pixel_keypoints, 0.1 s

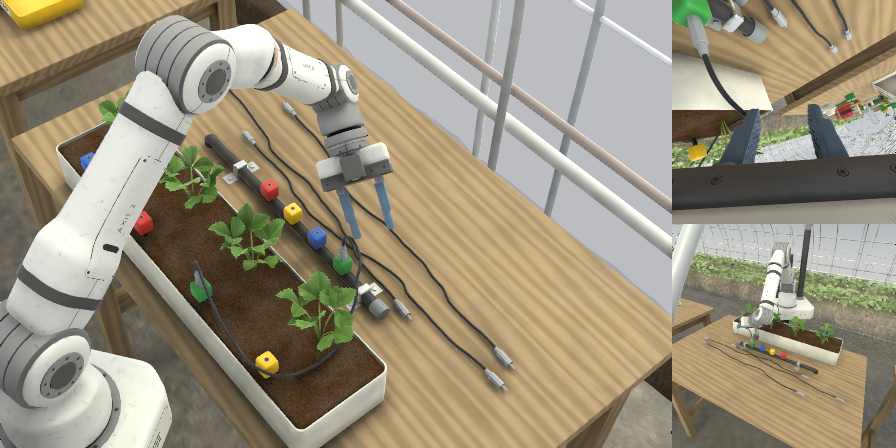R 57 4 1425, 29 96 -1, 95 -29 -13, 43. Base. Camera 1252, 1 -64 -77

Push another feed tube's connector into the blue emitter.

R531418533532533526569518535 B500500500
